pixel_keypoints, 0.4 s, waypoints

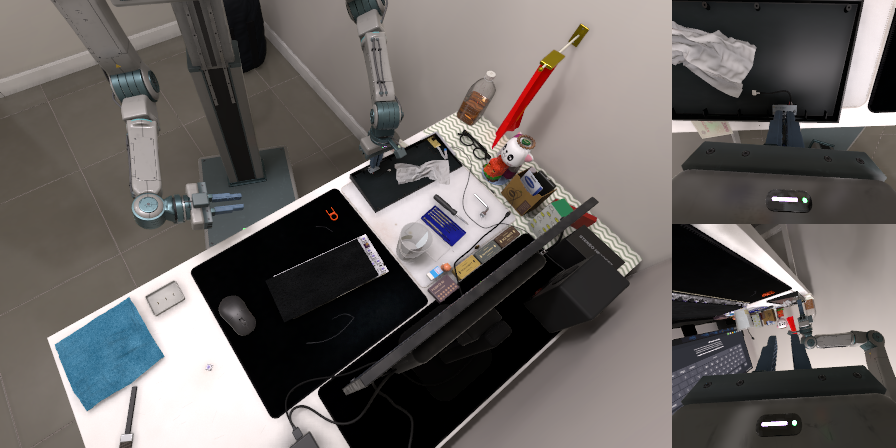R -259 -58 952, 89 -13 44, -28 -92 28, 20. L 124 -195 1152, -5 46 89, -89 39 -25, 4. Camera 1720, 6 -46 -89

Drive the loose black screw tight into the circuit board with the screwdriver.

R354473500404476500401456501 L544367492536407494540404492
